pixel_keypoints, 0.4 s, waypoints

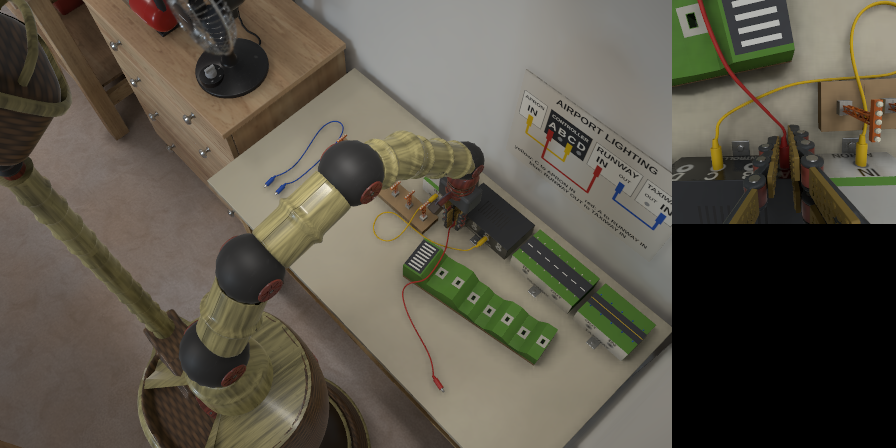R 298 -6 1699, 8 47 88, -67 -63 39, 10. Base. Camera 1571, -8 -45 -89

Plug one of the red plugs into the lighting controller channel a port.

R621460501625503500611487503 B500500500
